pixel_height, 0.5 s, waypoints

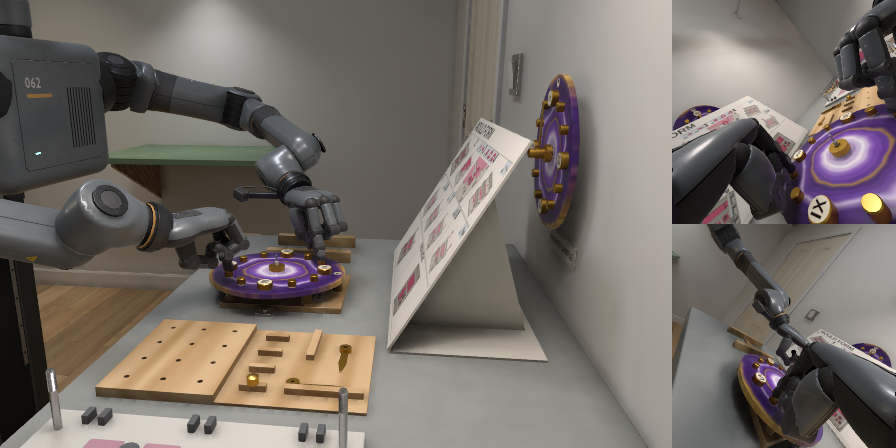R -163 266 793, 38 85 36, 61 -52 59, 0, tips 23 44 81, 24 48 124, 6 44 75, -13 40 67. L -22 268 864, 28 85 -45, -46 53 71, 0, tips 23 -44 81, 24 -49 125, 6 -44 75, -13 -40 67. Base. Camera 313, 0 25 97, 100 0 0

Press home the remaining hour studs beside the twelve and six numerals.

R228266044500500501500t500500500i500497499m500500500r500500500 L322260030502500501500t500500500i500504499m500500500r500500500 B500500500
